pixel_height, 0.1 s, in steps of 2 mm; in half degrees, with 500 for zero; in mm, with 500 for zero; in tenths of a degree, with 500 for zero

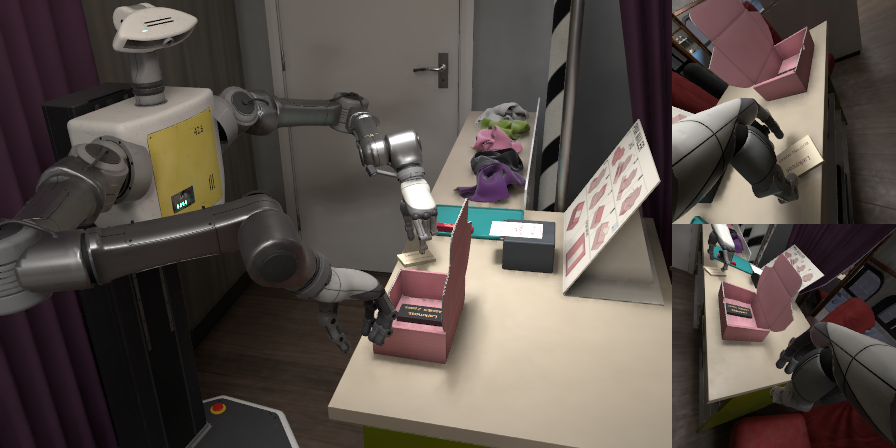R -5 561 819, 8 100 5, 86 -9 51, 28, tips 15 29 134, 25 72 135, 7 73 135, -11 73 131. L 143 687 1371, 0 100 0, -27 0 96, 38, tips 13 -14 128, 17 -88 130, 7 -47 81, -11 -44 72. Base. Camera 1581, -3 41 91, 100 7 0

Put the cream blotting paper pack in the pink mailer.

R356336510500500500499t500499500m500500500 L415250437500500500493t500496500i500503499m500500498r500500498 B500500500
